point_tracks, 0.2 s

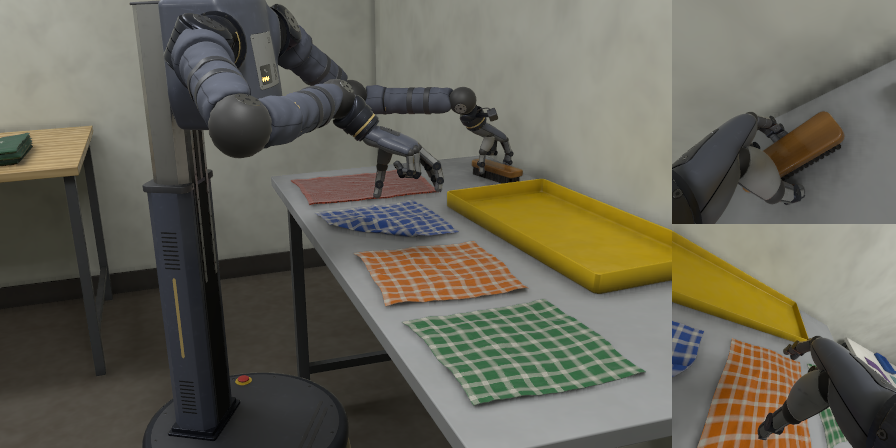R 138 -70 1373, 18 94 29, 97 -13 -18, 96, tips 15 -12 123, 23 106 124, 6 106 125, -10 40 66, -21 39 59. L 444 -160 1983, 3 95 32, -88 18 -45, 70, tips 15 -4 124, 24 -89 125, 6 -89 125, -10 -40 66, -22 -39 60. Base. Camera 530, -4 -95 -32
0: (396.5, 126.7, 1.338)
1: (376.8, 191.4, 1.383)
2: (436.1, 182.9, 1.362)
3: (0.015, -0.012, 0.123)
4: (0.023, 0.106, 0.124)
5: (0.006, 0.106, 0.125)
6: (-0.010, 0.040, 0.066)
7: (-0.021, 0.039, 0.059)
10: (494.6, 123.7, 1.946)
11: (480.4, 168.4, 1.963)
12: (505.3, 163.8, 2.004)
13: (0.015, -0.004, 0.124)
14: (0.024, -0.089, 0.125)
15: (0.006, -0.089, 0.125)
16: (-0.010, -0.040, 0.066)
17: (-0.022, -0.039, 0.060)
base: (0.000, 0.000, 0.000)

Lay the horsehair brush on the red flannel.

0: (396.5, 126.8, 1.338)
1: (376.8, 191.4, 1.383)
2: (436.1, 183.0, 1.362)
10: (494.5, 124.8, 1.946)
11: (481.5, 169.3, 1.966)
12: (504.2, 165.0, 2.003)
13: (0.015, -0.008, 0.124)
14: (0.024, -0.084, 0.125)
15: (0.006, -0.084, 0.125)
